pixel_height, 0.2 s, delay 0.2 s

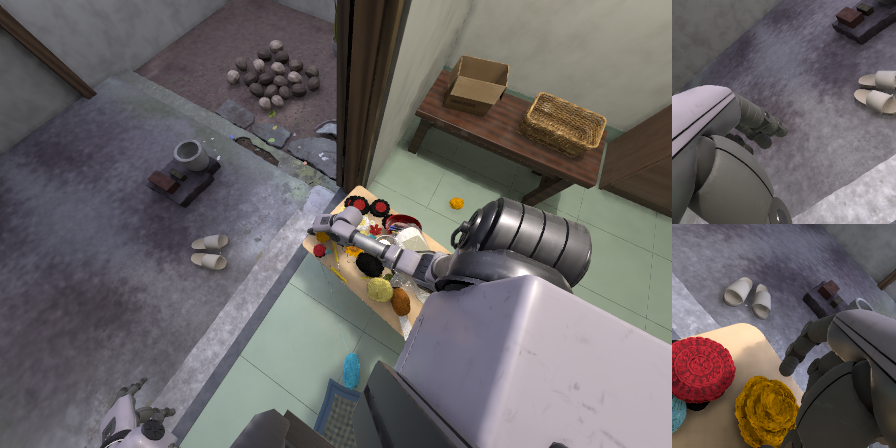R -57 918 309, 0 100 0, -97 0 24, 38, tips 16 10 115, 24 83 116, 5 44 74, -11 40 66, -27 37 59. L -480 720 -216, 0 100 0, 85 0 -52, 96, tips 15 12 123, 26 -105 124, 5 -106 125, -16 -106 122, -40 -102 103. Camera 937, 0 93 36, 100 0 0

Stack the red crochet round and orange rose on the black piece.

R322234006500500500499t500500500i499500500m500500499r500500500l500500500 L154397217
